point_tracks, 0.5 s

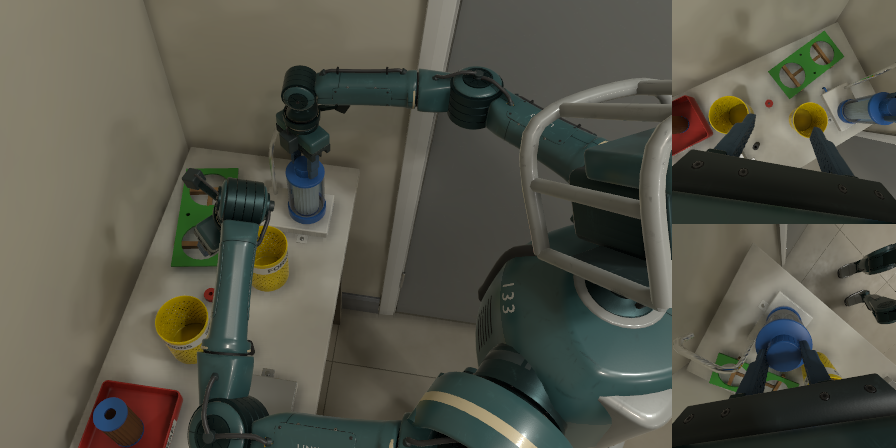R -65 -121 1198, -1 56 83, 65 63 -42, 43. L -188 20 996, -29 24 93, 76 -54 37, 76. Base. Camera 1106, 1 -56 -83
0: (301.3, 122.6, 1.099)
1: (294.1, 155.0, 1.211)
2: (313.3, 172.9, 1.185)
10: (233.8, 217.0, 0.885)
11: (248.0, 219.5, 1.014)
12: (201.3, 250.2, 0.979)
base: (0.000, 0.000, 0.000)

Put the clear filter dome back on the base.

0: (300.2, 122.5, 1.099)
1: (308.7, 154.8, 1.212)
2: (298.2, 173.1, 1.184)
10: (233.7, 217.4, 0.886)
11: (247.9, 219.9, 1.015)
12: (201.2, 250.6, 0.979)
